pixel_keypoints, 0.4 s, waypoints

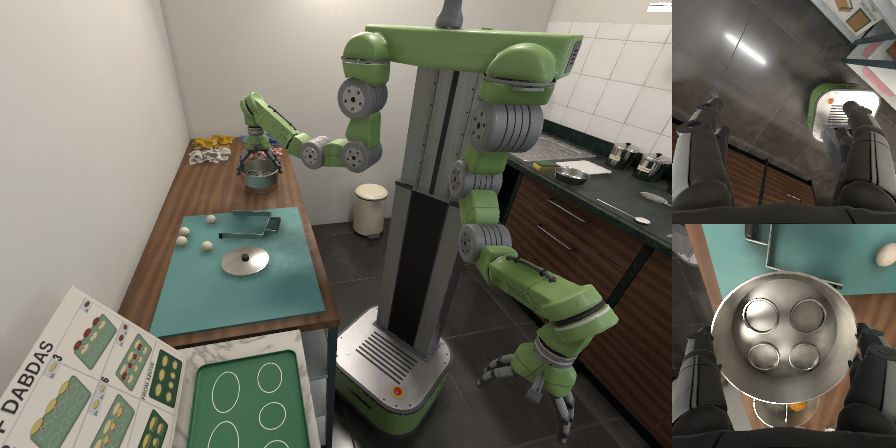R -308 -216 1310, -3 84 54, -98 9 -20, 126, tips 19 -82 143, 18 82 142, -18 83 141, -18 -82 142. L 364 348 636, -3 84 54, -73 -39 56, 126, tips 18 74 147, 18 -74 147, -18 -74 147, -18 74 147. Base. Camera 708, 3 -84 -54

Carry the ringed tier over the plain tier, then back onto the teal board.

R419377468440419470402423469t500508504i500487505m500487506r500514506 L707708500647727500725803501
